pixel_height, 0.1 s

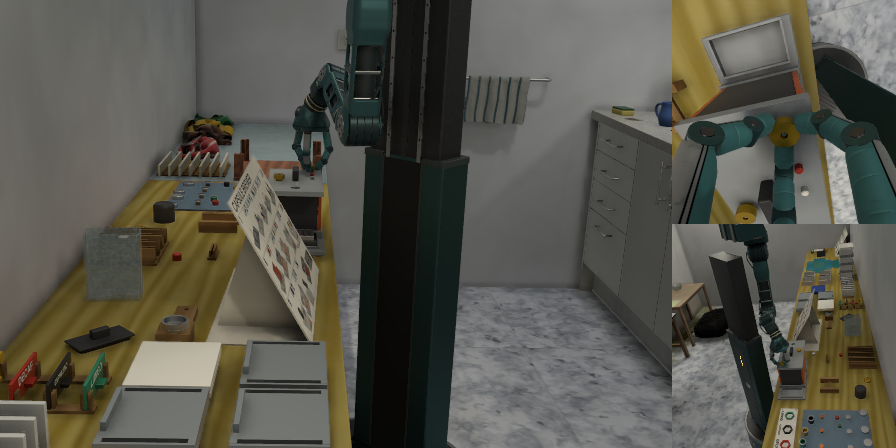R -53 444 2128, 0 100 0, 76 0 -66, 20, tips 0 -18 152, 16 9 152, -16 9 152. Base. Camera 620, 1 27 96, 100 -3 0

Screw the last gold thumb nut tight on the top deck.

R309164177500501500494t500523488i473484481m527484481 B500500500
